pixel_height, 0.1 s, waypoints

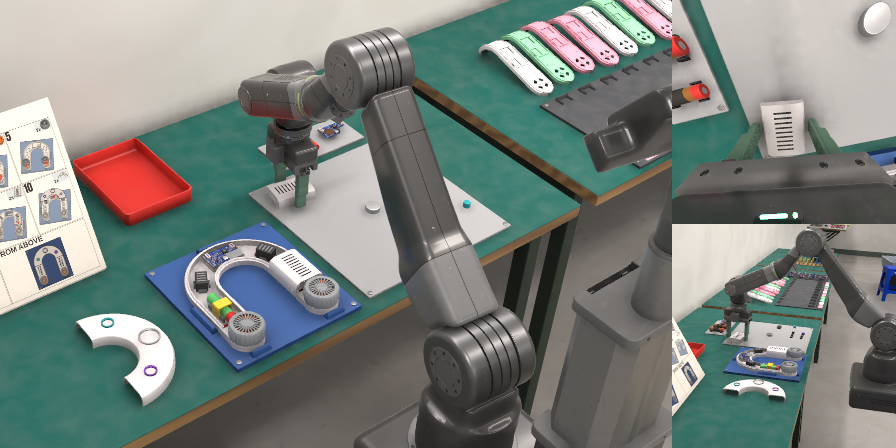R -13 1244 1654, 0 100 0, 50 0 -87, 68. Base. Camera 1259, 4 62 78, 100 -6 0

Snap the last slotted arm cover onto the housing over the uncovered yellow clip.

R289188016500499500482 B500500500
